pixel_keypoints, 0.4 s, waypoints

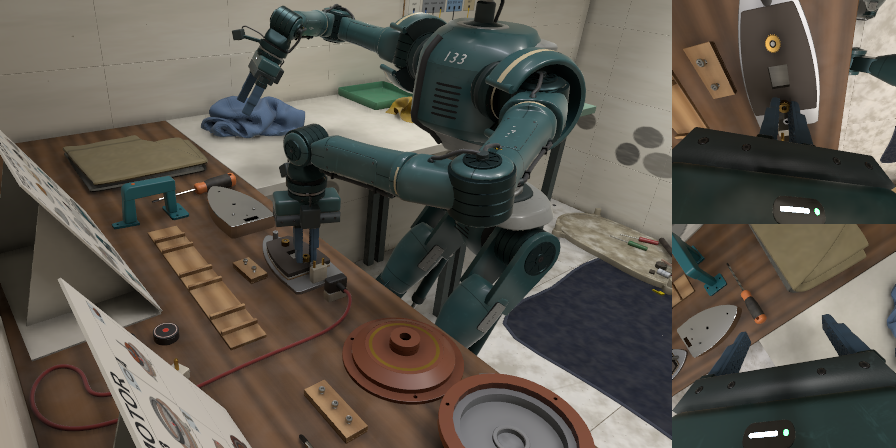R -219 -291 1306, -51 81 30, -26 -47 85, 100. L -55 55 981, -4 88 48, 97 -8 22, 14. Base. Camera 558, 4 -88 -48

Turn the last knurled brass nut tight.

R432252500 L470455500482545495456542505 B500500500
